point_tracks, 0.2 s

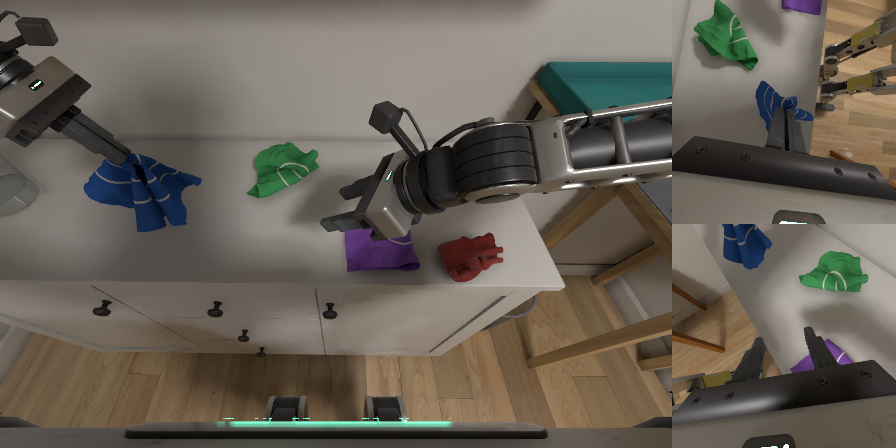R 6 -24 408, -67 15 73, 42 -74 53, 55. L -333 -108 422, 51 53 68, -8 81 -58, 2. Base. Head 0 54. Camera 1284, 0 -58 -81
0: (408.9, 187.0, 0.320)
1: (328.0, 225.8, 0.388)
2: (348.7, 189.7, 0.428)
10: (14.7, 84.0, 0.341)
11: (112.7, 157.1, 0.416)
12: (120.4, 147.4, 0.429)
base: (0.000, 0.000, 0.000)
head: (0.000, 0.948)

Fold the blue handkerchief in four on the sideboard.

0: (398.6, 192.1, 0.318)
1: (316.4, 227.1, 0.384)
2: (338.8, 190.7, 0.423)
10: (41.1, 80.9, 0.345)
11: (129.7, 157.2, 0.416)
12: (138.7, 147.5, 0.429)
